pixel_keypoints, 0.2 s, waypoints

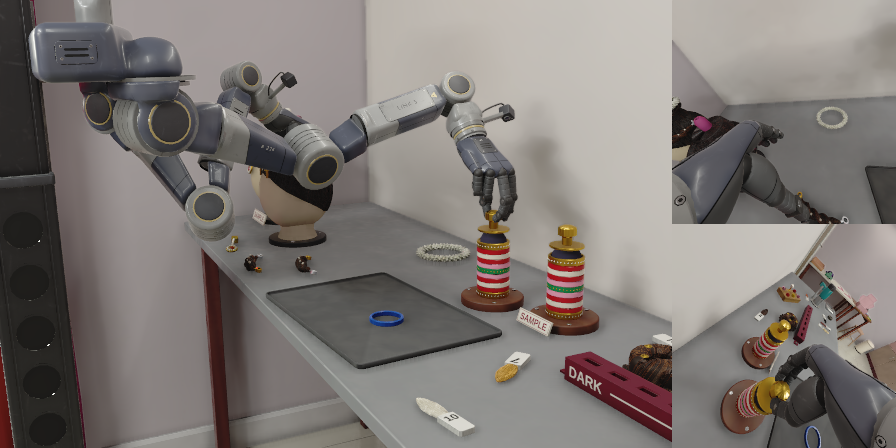R 286 -21 1304, 3 98 22, 39 19 -90, 22, tips 16 26 124, 24 62 125, 7 64 125, -10 43 56, -22 42 51. L -57 -129 1588, 30 95 1, -60 19 -78, 96, tips 15 12 123, 21 -106 124, 4 -106 125, -13 -107 122, -28 -104 102. Base. Camera 1209, -3 -97 -22

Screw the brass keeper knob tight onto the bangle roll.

R656383501647478503663485500t500499500i500502500m499501500r500500500l501500500 L457334500 B500500500
